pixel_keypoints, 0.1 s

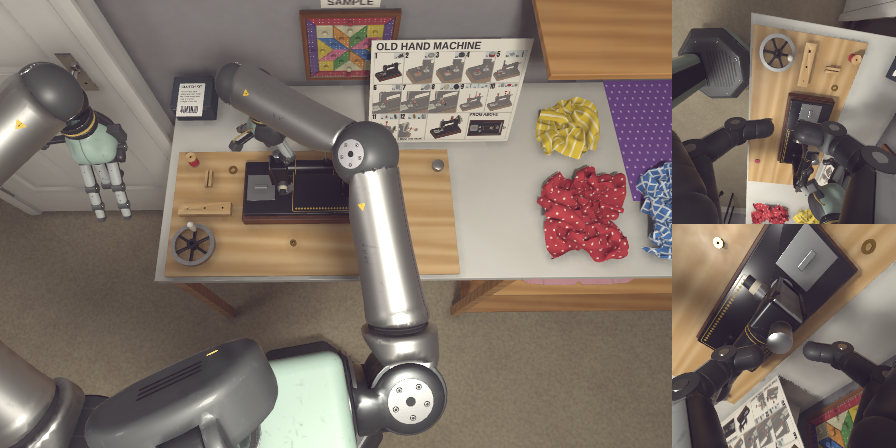R -144 -174 1076, 4 36 93, -71 -65 28, 31, tips 0 -25 129, 23 102 129, 0 23 131, -23 102 129. L -405 -107 852, 0 35 94, -8 -93 35, 16, tips 0 17 129, 23 -103 129, 0 -16 130, -23 -102 129. Base. Camera 1199, -1 -34 -94

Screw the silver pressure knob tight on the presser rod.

R429344493445396495433380493t500500500i500500500m500500500r500500500 L254364500288400501286429499t500500500i500501500m500499500r500500500 B500500500
